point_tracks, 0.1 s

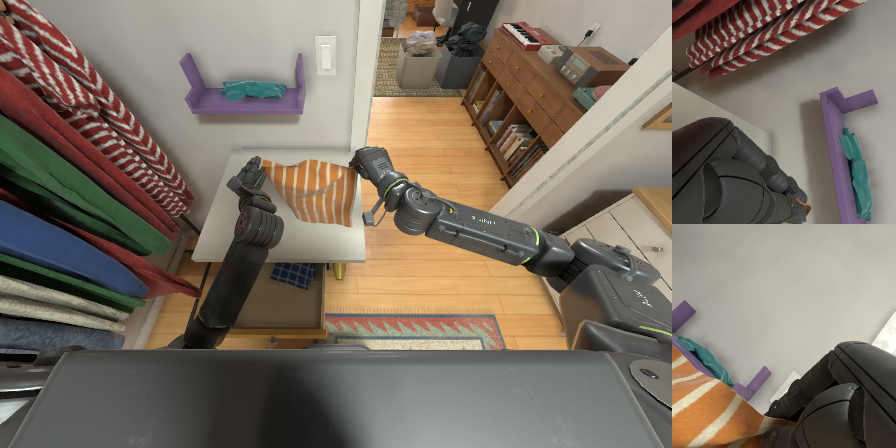R 45 -144 539, -36 -23 90, -30 -89 -34, 0, tips 12 34 105, 19 41 105, 4 40 106, -11 38 102, -23 40 92. L -193 -146 536, 22 -87 44, 85 -5 -52, 0, tips 12 -35 106, 18 -42 106, 4 -39 106, -11 -38 103, -23 -40 92. Base. Head 0 57. Camera 1529, 0 -54 -84
0: (381.0, 162.2, 0.430)
1: (354.8, 167.2, 0.542)
2: (352.5, 159.0, 0.535)
3: (0.012, 0.034, 0.105)
4: (0.019, 0.041, 0.105)
5: (0.004, 0.040, 0.106)
6: (-0.011, 0.038, 0.102)
7: (-0.023, 0.040, 0.092)
10: (233.5, 203.7, 0.483)
11: (257.3, 161.2, 0.531)
12: (251.7, 162.8, 0.541)
13: (0.012, -0.035, 0.106)
14: (0.018, -0.042, 0.106)
15: (0.004, -0.039, 0.106)
16: (-0.011, -0.038, 0.103)
17: (-0.023, -0.040, 0.092)
base: (0.000, 0.000, 0.000)
head: (0.001, 1.000)

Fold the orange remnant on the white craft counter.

0: (381.1, 162.5, 0.430)
1: (354.8, 167.4, 0.542)
2: (352.6, 159.2, 0.535)
3: (0.014, 0.048, 0.100)
4: (0.017, 0.033, 0.102)
5: (0.004, 0.035, 0.103)
7: (-0.024, 0.039, 0.092)
10: (233.0, 204.1, 0.483)
11: (256.8, 161.6, 0.531)
12: (251.3, 163.2, 0.541)
13: (0.014, -0.052, 0.100)
14: (0.017, -0.032, 0.102)
15: (0.004, -0.034, 0.104)
16: (-0.011, -0.039, 0.103)
17: (-0.024, -0.040, 0.092)
